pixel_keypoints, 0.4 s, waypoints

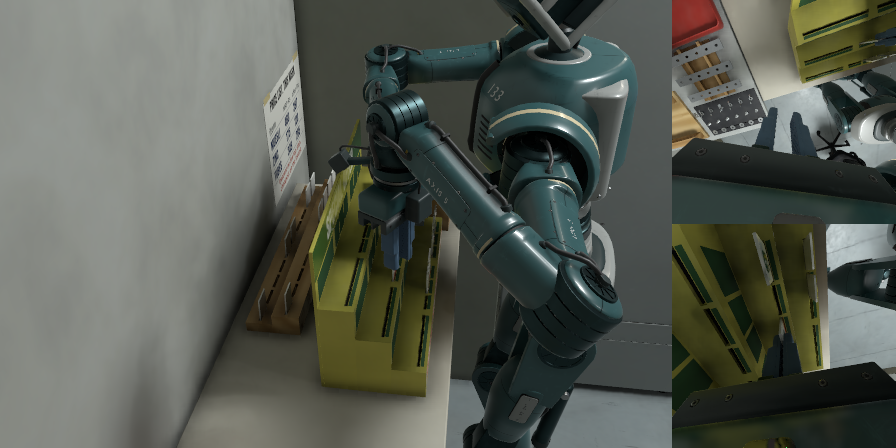R 107 52 1257, 5 86 50, 98 5 -19, 2. L 87 43 952, 6 83 56, 66 -45 60, 20. Base. Camera 922, -6 -83 -56

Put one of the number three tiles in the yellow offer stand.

R556466496552548501560548502 L560435501 B500500500
